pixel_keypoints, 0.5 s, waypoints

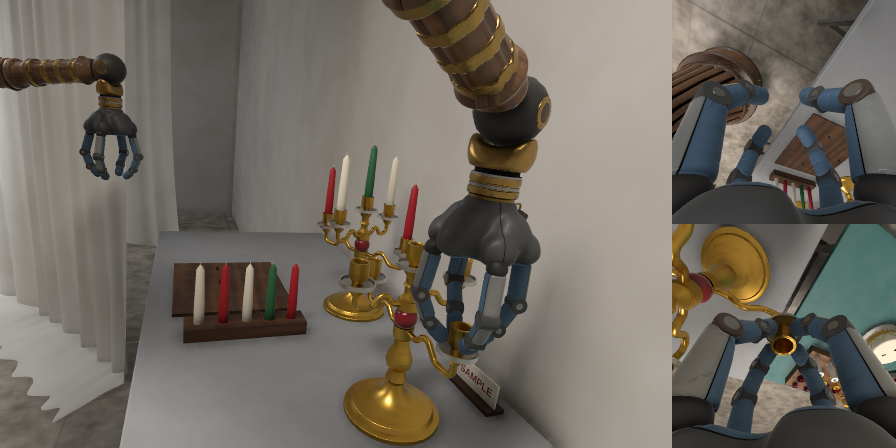R 165 141 540, -13 96 23, 2 24 -97, 30, tips 0 -25 179, 24 0 180, 0 25 179, -26 0 179. L -649 -151 1191, -11 97 24, -5 -24 97, 59, tips 0 40 179, 39 0 179, 0 -39 179, -39 0 179. Camera 468, 11 -97 -24

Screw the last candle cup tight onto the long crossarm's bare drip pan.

R642530499602646486646672516t500495499i506500499m500504500r496500500 L276358500282419497271424504t500501500i500500500m500500500r500500500
